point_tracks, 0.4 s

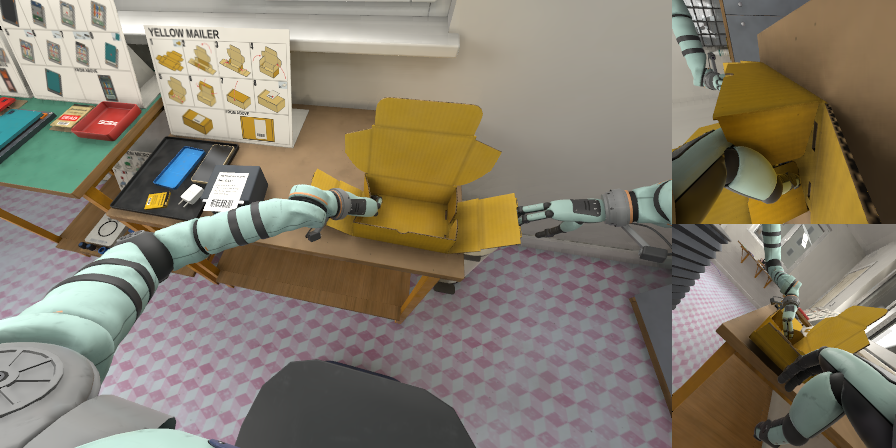R 406 10 536, -25 41 88, -92 -39 -7, 47, tips 12 9 105, 18 69 105, 3 69 106. L 79 -53 628, 23 -28 93, -97 -15 19, 0, tips 13 -34 103, 17 -44 105, 1 -42 104. Base. Head 14 45. Camera 1243, -6 -51 -86
0: (592.1, 199.8, 0.431)
1: (541.2, 234.0, 0.539)
2: (513.9, 221.7, 0.534)
3: (0.012, 0.009, 0.105)
4: (0.018, 0.069, 0.105)
5: (0.003, 0.069, 0.106)
10: (360.5, 213.0, 0.516)
11: (362.9, 200.8, 0.630)
12: (371.0, 201.9, 0.626)
13: (0.013, -0.034, 0.103)
14: (0.017, -0.044, 0.105)
15: (0.001, -0.042, 0.104)
base: (0.000, 0.000, 0.000)
head: (0.249, 0.782)

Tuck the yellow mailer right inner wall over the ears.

0: (574.2, 186.7, 0.417)
1: (522.0, 223.6, 0.526)
2: (495.0, 209.8, 0.517)
4: (0.018, 0.070, 0.106)
5: (0.003, 0.070, 0.106)
10: (360.3, 214.0, 0.521)
11: (362.7, 201.7, 0.635)
12: (370.7, 202.8, 0.632)
13: (0.019, -0.064, 0.087)
14: (0.016, -0.020, 0.091)
15: (0.004, -0.033, 0.099)
head: (0.246, 0.782)
